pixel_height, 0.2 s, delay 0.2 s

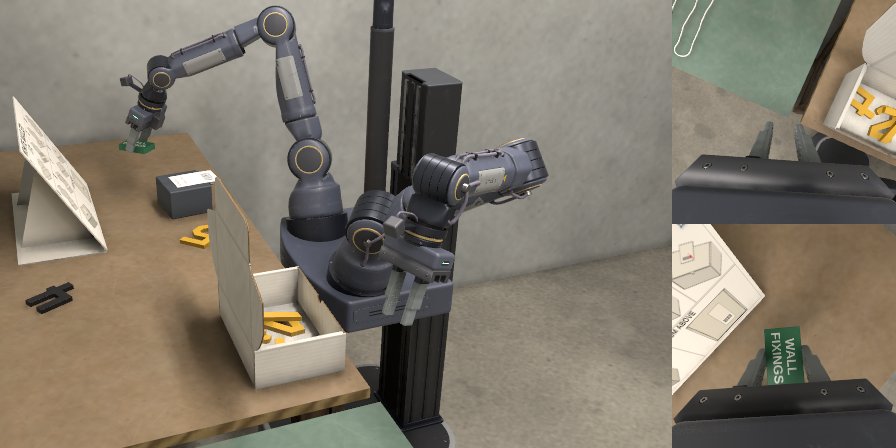R -514 716 1965, -39 91 15, 35 0 94, 48. L 115 664 1065, -25 94 -23, -67 0 75, 30. Base. Camera 844, 1 43 90, 100 -2 0

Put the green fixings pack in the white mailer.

R157155133500477499494 L398311181 B500500500
